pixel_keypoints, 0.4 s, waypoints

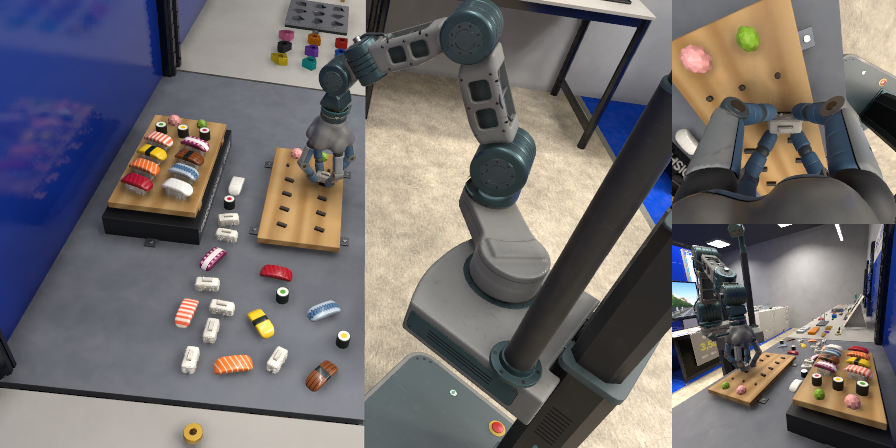R -27 -119 1317, -13 74 66, 41 65 -64, 34, tips 0 -27 157, 28 0 157, 0 26 157, -27 0 157. Base. Camera 1660, 13 -73 -67

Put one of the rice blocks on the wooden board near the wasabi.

R494363503484418499490433507t500507497i489500496m500489496r512500495 B500500500
